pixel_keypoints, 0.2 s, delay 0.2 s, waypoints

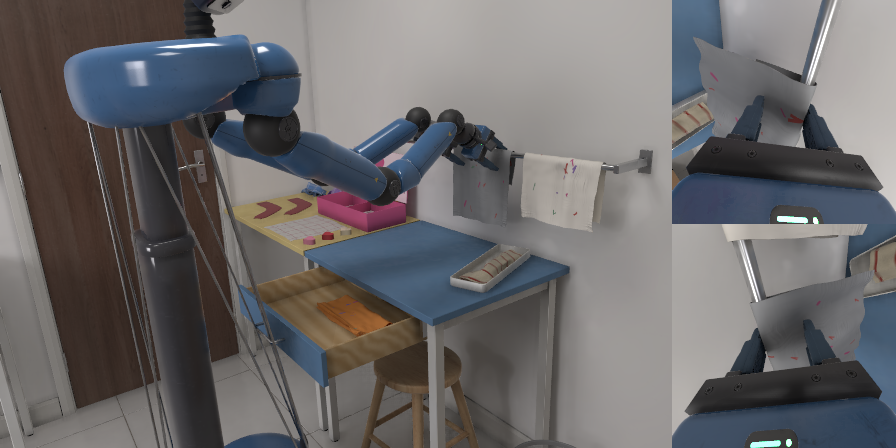R 482 -197 1634, 74 37 56, -42 91 -4, 53. L 409 -226 1750, 74 38 56, 43 -90 4, 54. Base. Camera 1431, -7 -96 -29

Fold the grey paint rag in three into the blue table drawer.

R634374500662388500654417500 L602367500630380500621407500 B499501500
